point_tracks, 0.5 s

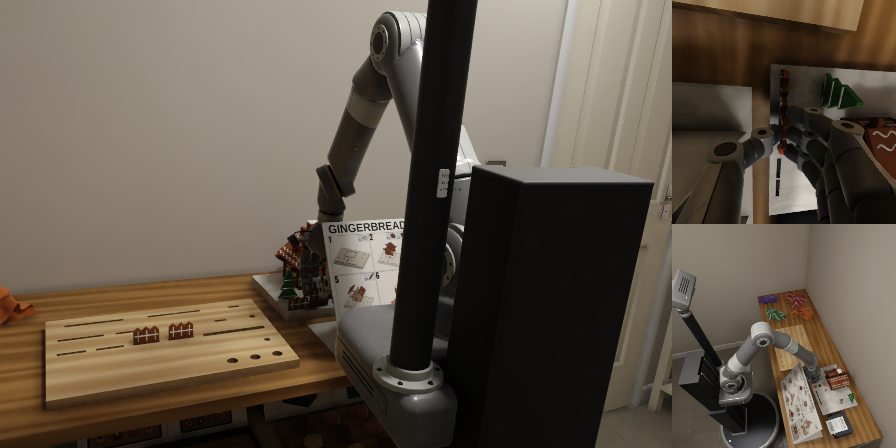R -38 157 1400, -14 92 38, -45 -40 80, 3, tips 0 -14 176, 30 11 178, 0 13 178, -30 11 179. Base. Camera 594, 7 -96 -26
0: (325.7, 242.8, 1.355)
1: (321.4, 289.5, 1.391)
2: (317.3, 284.9, 1.410)
3: (0.000, -0.014, 0.176)
4: (0.030, 0.011, 0.178)
5: (0.000, 0.013, 0.178)
6: (-0.030, 0.011, 0.179)
base: (0.000, 0.000, 0.000)

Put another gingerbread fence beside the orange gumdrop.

0: (325.2, 248.2, 1.358)
1: (320.6, 294.3, 1.396)
2: (317.2, 290.2, 1.412)
3: (0.000, -0.008, 0.174)
4: (0.030, 0.009, 0.177)
5: (0.000, 0.010, 0.177)
6: (-0.030, 0.008, 0.178)
